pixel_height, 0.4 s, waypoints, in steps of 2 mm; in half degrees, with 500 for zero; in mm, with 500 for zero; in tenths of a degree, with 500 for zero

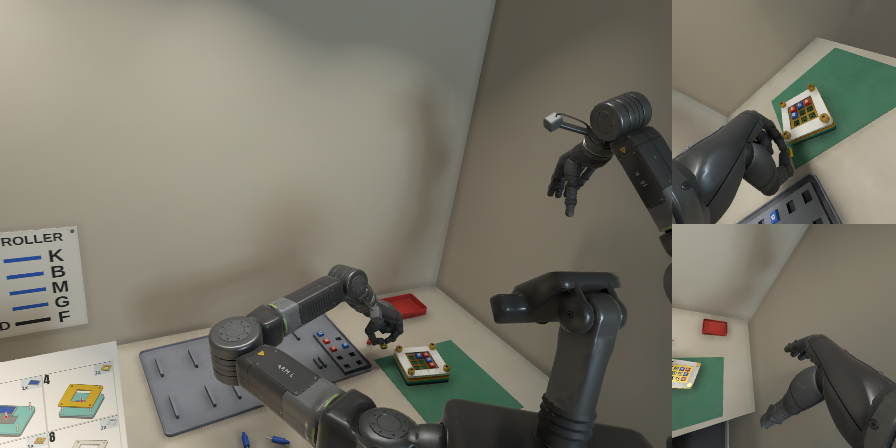R 499 305 945, 0 100 0, 14 0 99, 96, tips 15 -12 123, 21 106 124, 4 106 125, -13 107 122, -28 104 102. L 193 731 989, 6 100 3, -90 7 -43, 0, tips 18 -38 105, 19 -53 107, 7 -44 64, -10 -41 58, -22 -41 52. Base. Camera 1599, 4 39 92, 99 -10 0

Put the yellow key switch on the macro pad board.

R561200647500499500500 L418350429500515500500t501498499i501502499m500500500r500500501l501501500 B499500500
